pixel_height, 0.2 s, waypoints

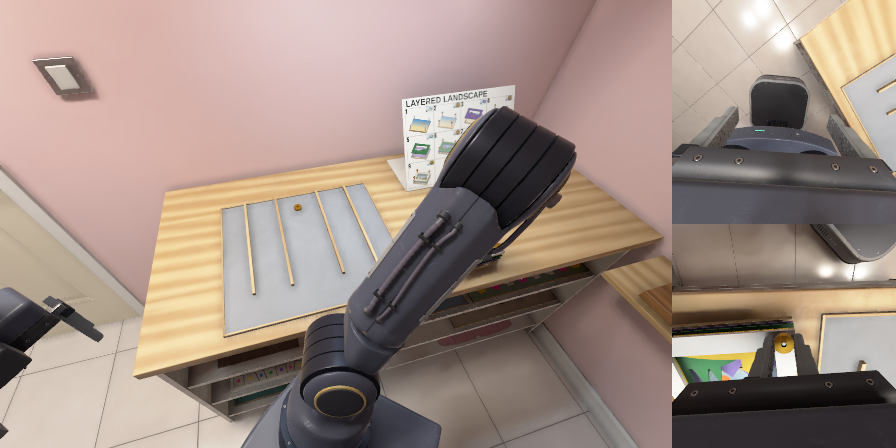R 273 617 430, 0 100 0, -95 0 -32, 23. L -362 400 105, 0 100 0, 43 0 90, 110. Base. Head -64 48. Camera 691, 0 74 67, 100 0 0

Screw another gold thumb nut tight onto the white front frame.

R442261074500552500477 L046376292 B500500500 E501500
